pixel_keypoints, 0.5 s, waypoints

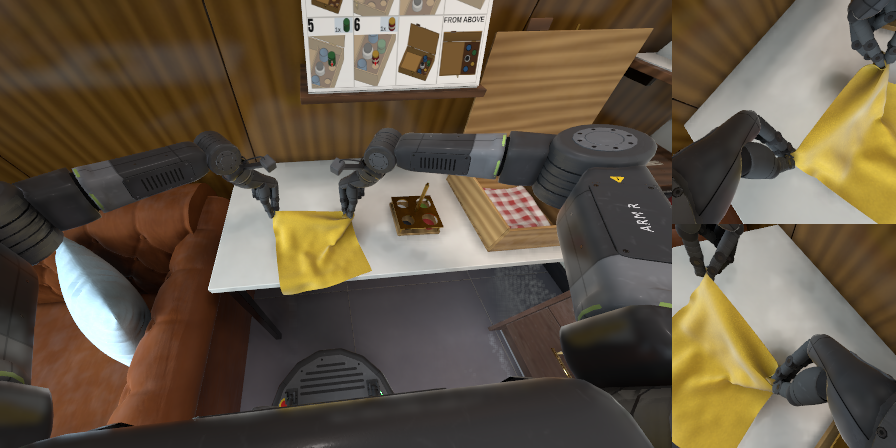R 36 -34 651, -2 85 53, -46 -48 75, 0, tips 15 38 125, 23 46 124, 7 50 126, -10 43 56, -22 42 51. L -180 -35 646, 8 84 54, -29 53 -79, 0, tips 15 -39 126, 24 -50 126, 8 -49 127, -10 -43 56, -22 -41 51. Base. Camera 585, 0 -61 -80

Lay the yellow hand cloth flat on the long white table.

R508417644510474615507471614t505542476i493482490m497480487r499500500l500500500 L435417654439475618444470627t501487496i498505498m498507496r500500500l501501501 B500500500
